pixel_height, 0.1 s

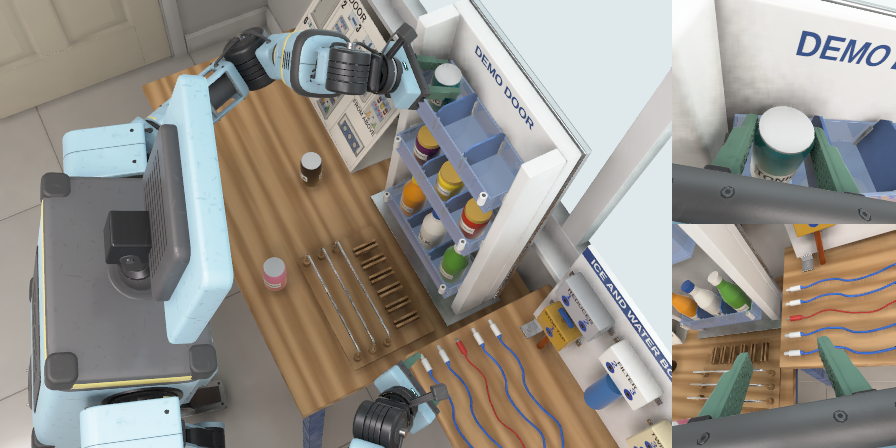R 217 1405 368, 49 66 57, 61 21 -76, 65. L 238 1132 833, 87 42 26, 28 1 -96, 51. Base. Camera 1712, 3 90 43, 100 -4 0

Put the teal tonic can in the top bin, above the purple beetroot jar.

R426374307 L445078581500500500515 B500500500
